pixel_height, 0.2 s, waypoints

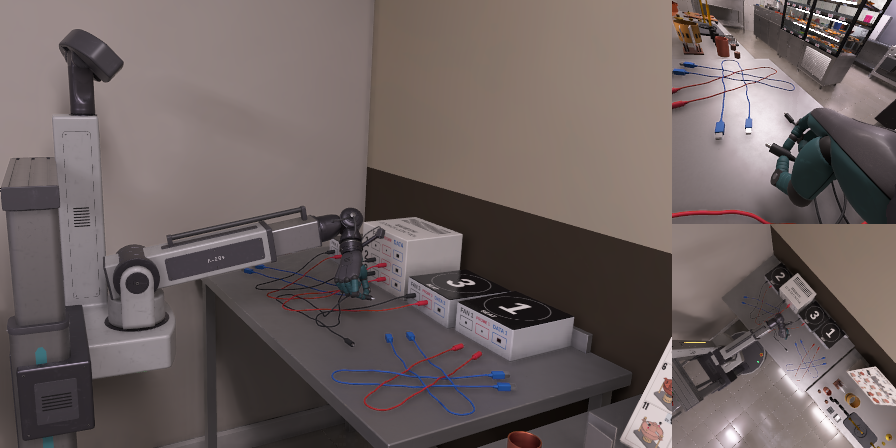R 99 614 1647, 38 92 -11, -40 5 -92, 0, tips 17 36 104, 19 59 104, 7 32 72, -8 28 65, -17 31 57. Base. Camera 683, 1 24 97, 100 -3 0

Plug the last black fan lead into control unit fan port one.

R363289081500482500500t502511493i502487491m500501498r499501498l500500500 B500500500
